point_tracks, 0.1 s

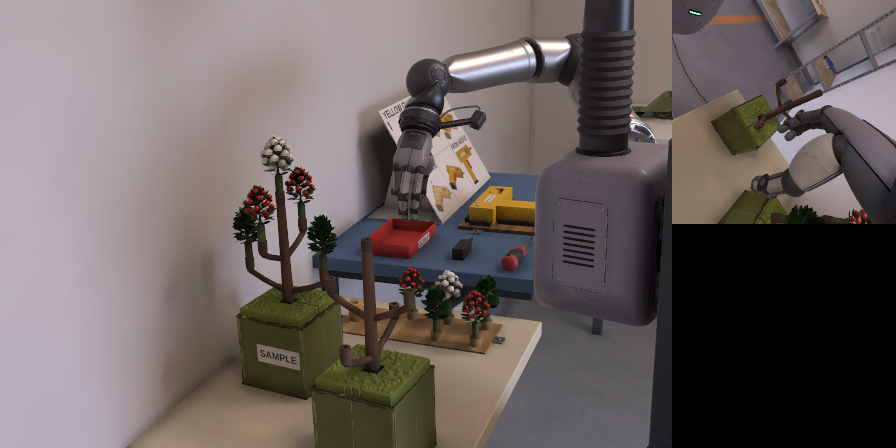R 121 -26 1277, -2 94 34, -33 31 -89, 58, tips 13 4 104, 20 75 106, 5 75 105, -8 34 55. Base. Camera 705, -6 -95 -31
0: (418.6, 129.0, 1.236)
1: (420.2, 198.6, 1.311)
2: (407.8, 213.5, 1.242)
3: (0.013, 0.004, 0.104)
4: (0.020, 0.075, 0.106)
5: (0.005, 0.075, 0.105)
6: (-0.008, 0.034, 0.055)
base: (0.000, 0.000, 0.000)

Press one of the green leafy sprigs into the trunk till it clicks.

0: (431.9, 149.0, 1.300)
1: (426.4, 214.3, 1.376)
2: (423.2, 229.7, 1.303)
4: (0.020, 0.075, 0.105)
